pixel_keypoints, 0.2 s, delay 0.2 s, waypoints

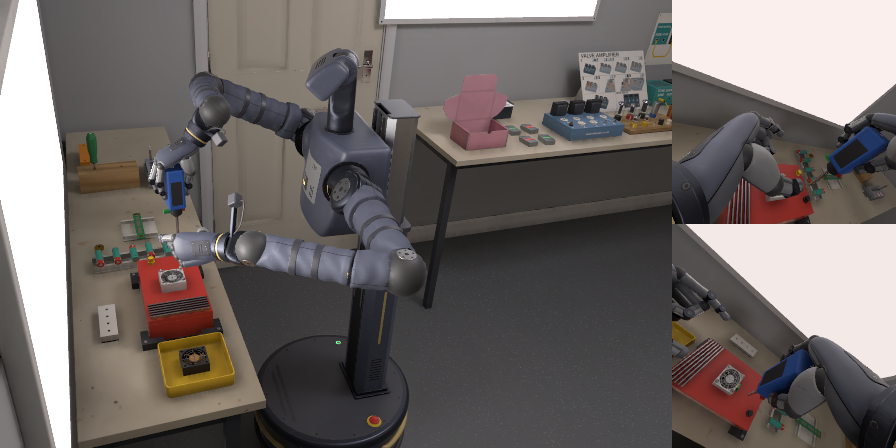R -393 -77 1526, -12 85 51, -89 13 -43, 35, tips 16 16 124, 22 67 126, 4 67 126, -12 54 120, -28 60 109. L -349 24 1427, -43 -15 89, 90 -16 40, 50, tips 15 -2 124, 15 -92 126, 6 -43 74, -10 -40 66, -21 -39 60. Camera 1041, 7 -86 -51

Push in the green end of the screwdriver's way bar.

R334401473343469471326472475t502541486i498473489m501483492r500498499 L353522527355503523328510525t500500500i500500500m500500500l500500500
